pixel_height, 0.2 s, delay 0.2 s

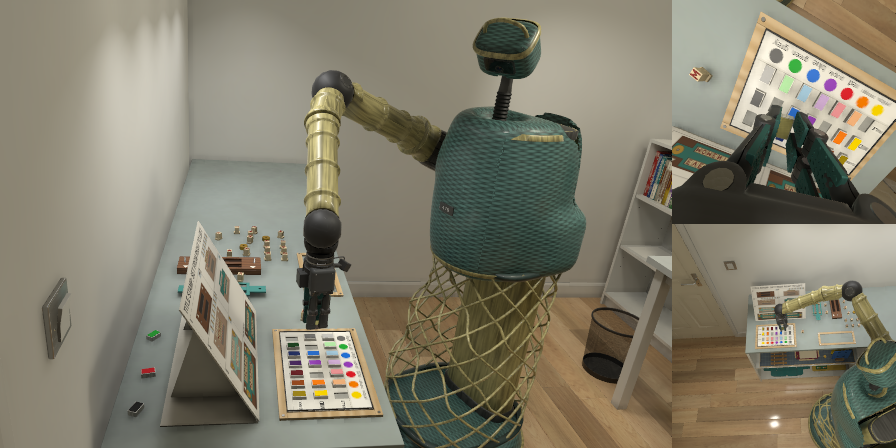R 13 697 1123, 1 100 1, 31 0 -95, 18. Base. Camera 799, 3 37 93, 100 -9 0

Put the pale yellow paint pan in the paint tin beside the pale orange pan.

R333344097499511501482 B500500500
